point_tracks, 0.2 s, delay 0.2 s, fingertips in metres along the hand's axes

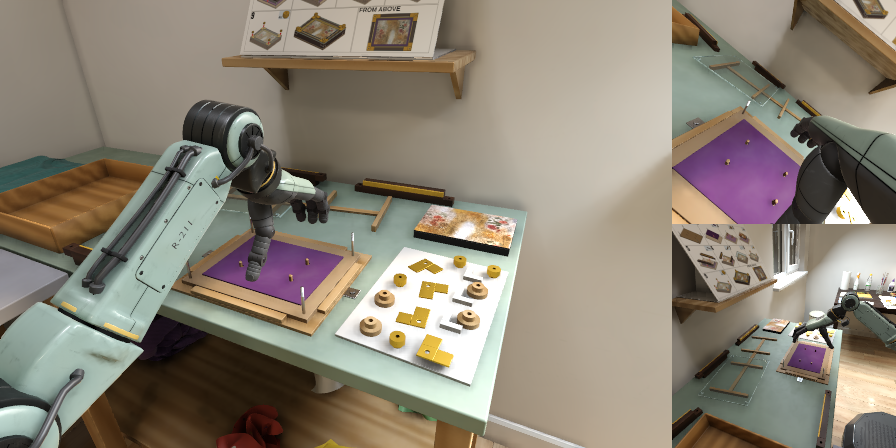R -89 37 679, 4 87 50, 37 -48 80, 115, tips 20 -35 134, 27 146 134, 5 147 135, -17 147 131. Base. Camera 411, -3 -89 -46
0: (273.1, 179.2, 0.619)
1: (260.7, 268.6, 0.625)
2: (299.4, 225.9, 0.733)
3 thumb: (0.020, -0.035, 0.134)
4 index: (0.027, 0.146, 0.134)
5 middle: (0.005, 0.147, 0.135)
6 ring: (-0.017, 0.147, 0.131)
base: (0.000, 0.000, 0.000)

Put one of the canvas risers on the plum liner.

0: (291.3, 167.4, 0.583)
1: (281.0, 263.6, 0.581)
2: (311.6, 220.7, 0.696)
3 thumb: (0.020, -0.035, 0.135)
5 middle: (0.005, 0.147, 0.136)
6 ring: (-0.016, 0.147, 0.131)
